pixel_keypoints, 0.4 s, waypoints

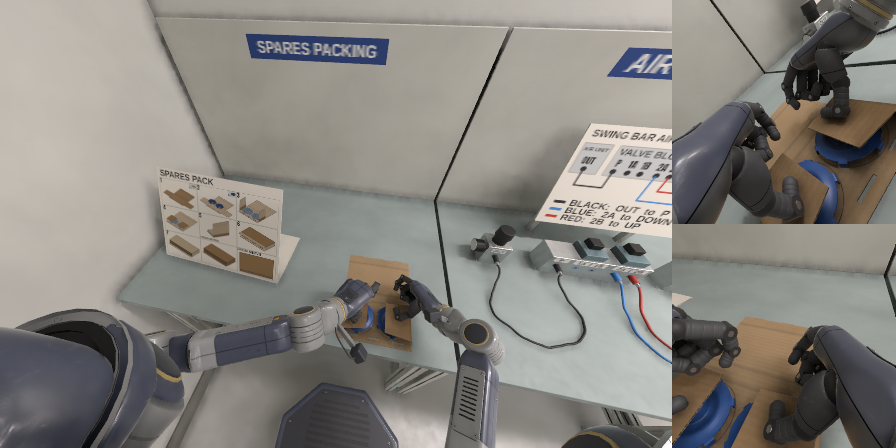R 165 218 645, -62 39 68, 15 -79 59, 30, tips 16 16 107, 16 78 107, 6 44 74, -10 41 66, -21 39 60. L 85 225 624, 30 49 82, -62 75 -22, 29, tips 16 -16 107, 16 -77 108, 6 -44 75, -10 -40 66, -22 -39 60. Base. Camera 657, 0 -67 -74

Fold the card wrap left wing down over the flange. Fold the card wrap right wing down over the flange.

R593600500556622505556601497t499501499i500500500m500500500r500500499l500500500 L528619470527631496538617483t500500500i500500499m500500500l501500500 B500500500
